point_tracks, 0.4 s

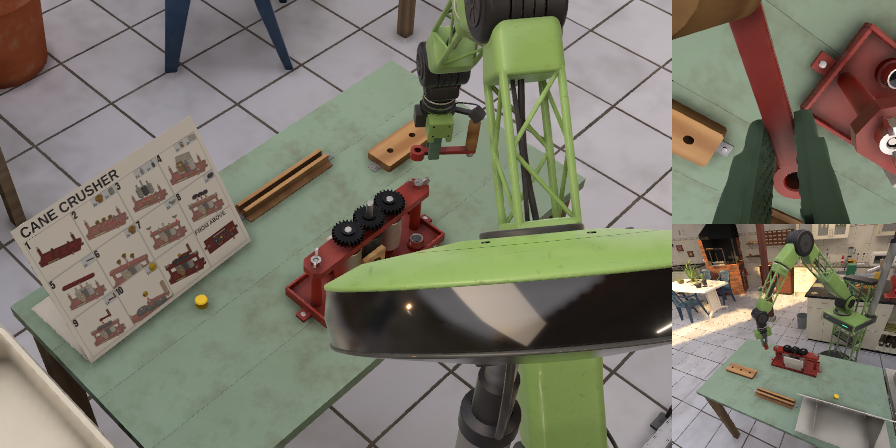R 200 -143 1941, -1 66 75, 6 75 -66, 15. Base. Camera 1499, 1 -67 -74
0: (436.5, 110.7, 1.851)
1: (430.2, 148.2, 1.953)
2: (432.4, 160.1, 1.930)
base: (0.000, 0.000, 0.000)

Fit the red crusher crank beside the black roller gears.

0: (411.6, 120.2, 1.772)
1: (404.3, 161.1, 1.869)
2: (410.4, 169.8, 1.853)
